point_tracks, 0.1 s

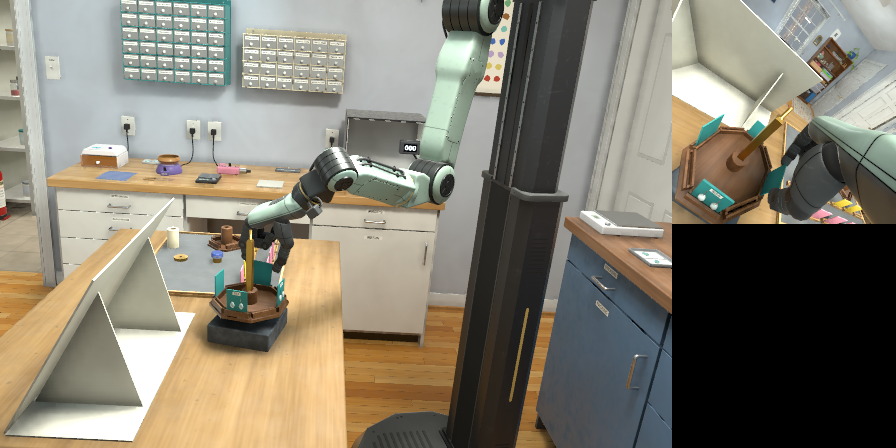R -154 81 1216, -14 90 41, -96 -22 16, 22, tips 19 27 148, 20 86 150, 8 52 86, -13 49 77. Base. Camera 601, 6 -95 -31
0: (267.8, 209.5, 1.167)
1: (272.2, 263.2, 1.213)
2: (253.4, 258.7, 1.219)
3: (0.019, 0.027, 0.148)
4: (0.020, 0.086, 0.150)
5: (0.008, 0.052, 0.086)
6: (-0.013, 0.049, 0.077)
base: (0.000, 0.000, 0.000)

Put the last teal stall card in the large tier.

0: (262.8, 209.3, 1.169)
1: (270.1, 262.8, 1.213)
2: (252.6, 259.7, 1.220)
3: (0.019, 0.029, 0.148)
4: (0.020, 0.084, 0.150)
5: (0.008, 0.052, 0.087)
